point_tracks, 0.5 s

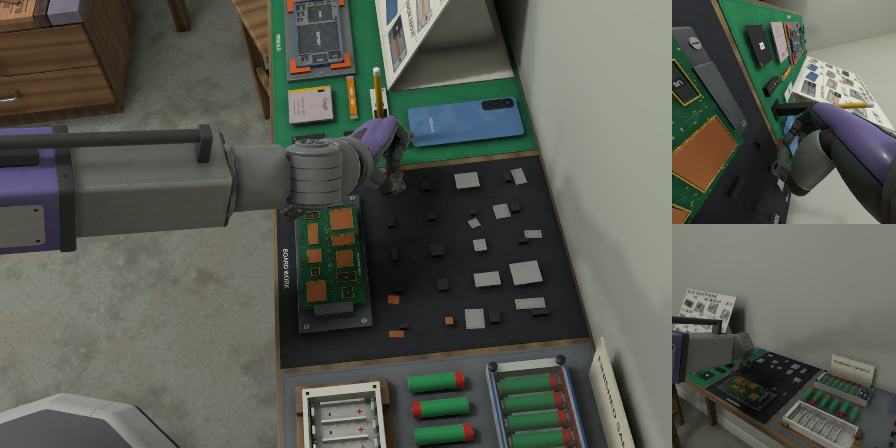R 92 -70 1132, 69 36 63, -7 -83 55, 0, tips 18 38 104, 19 57 103, 6 33 78, -8 29 71, -17 31 63. Base. Camera 908, -10 -58 -81
0: (342.2, 134.5, 1.056)
1: (402.7, 177.7, 1.126)
2: (401.1, 166.0, 1.137)
3: (0.018, 0.038, 0.104)
4: (0.019, 0.057, 0.103)
5: (0.006, 0.033, 0.078)
6: (-0.008, 0.029, 0.071)
7: (-0.017, 0.031, 0.063)
base: (0.000, 0.000, 0.000)

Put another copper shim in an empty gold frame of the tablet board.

0: (314.3, 175.4, 1.003)
1: (379.7, 218.3, 1.072)
2: (378.2, 205.7, 1.084)
3: (0.018, 0.040, 0.103)
4: (0.019, 0.055, 0.102)
6: (-0.009, 0.029, 0.070)
7: (-0.017, 0.031, 0.064)
